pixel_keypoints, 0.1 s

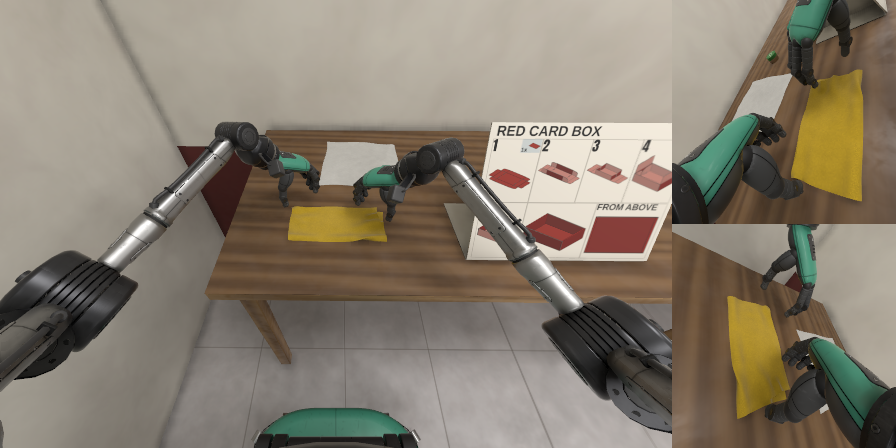R 92 -39 618, 3 62 79, -76 -50 41, 72, tips 15 3 124, 21 90 125, 4 90 125, -12 91 121, -27 93 108. L -92 -74 647, 1 66 75, -77 48 -42, 72, tips 15 -3 124, 21 -90 125, 4 -90 125, -12 -91 121, -28 -93 108. Base. Head 0 42. Camera 1306, 0 -66 -75

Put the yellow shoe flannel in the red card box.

R541423482554491492517466484t500500500i500500500m500500500r500500501l500500500 L460393498450462506480445491t500500500i500499500m500500501r500500500l500501500 B500500500 E499500
